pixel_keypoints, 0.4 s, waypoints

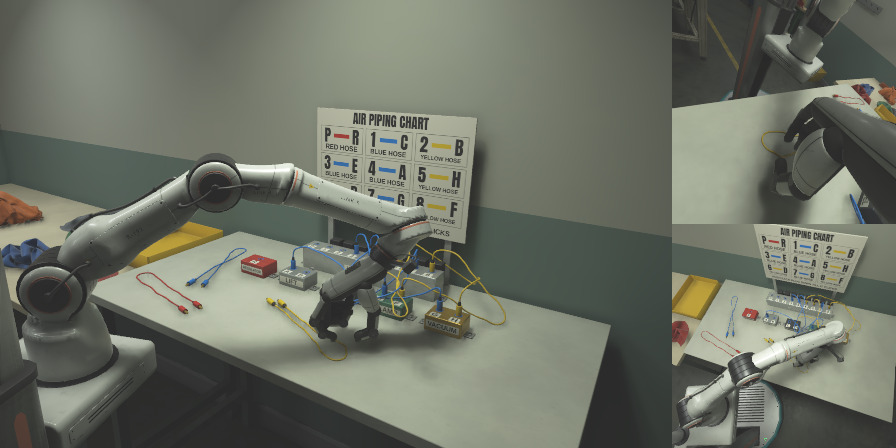R 21 260 1096, -1 98 22, -100 -1 -3, 19, tips 24 38 155, 24 95 156, 9 61 105, -14 57 94, -30 55 85. Base. Camera 596, 1 -95 -30

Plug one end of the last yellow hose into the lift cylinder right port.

R509570488515647488501647489t500500501i500500500m500500500r500500499l500500500 B500500500
